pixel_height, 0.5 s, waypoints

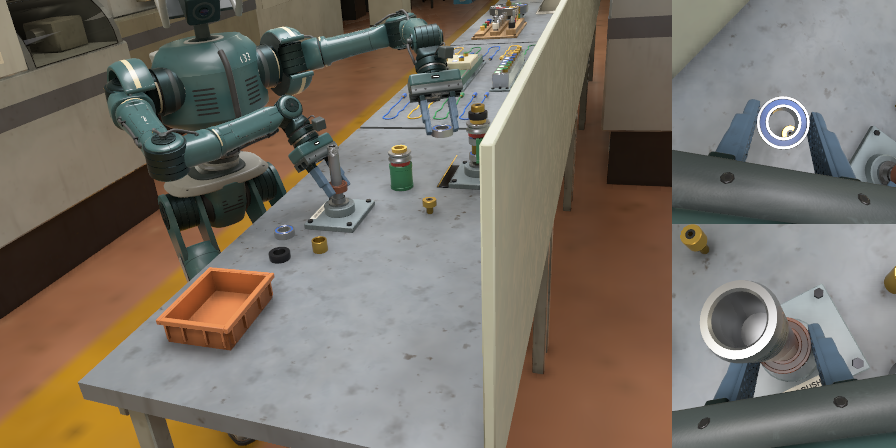R -59 540 1321, 47 80 -37, -61 0 -79, 46. L 182 418 1297, 4 79 -61, -100 0 -6, 46. Base. Camera 617, -5 43 90, 99 11 0

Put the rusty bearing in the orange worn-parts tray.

R336182088500468499490 L440126200500500500490 B500500500
